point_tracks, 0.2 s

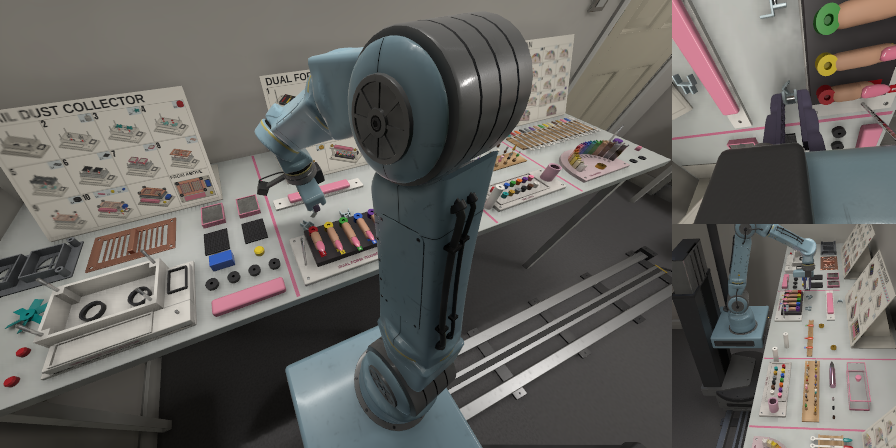R -55 -54 605, 21 58 79, 39 69 -61, 14. Base. Camera 502, 0 -66 -75
0: (296.0, 163.1, 0.511)
1: (310.1, 196.7, 0.615)
2: (314.6, 205.4, 0.595)
base: (0.000, 0.000, 0.000)

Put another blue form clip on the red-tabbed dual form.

0: (288.5, 163.4, 0.510)
1: (313.3, 199.0, 0.603)
2: (313.3, 205.8, 0.587)
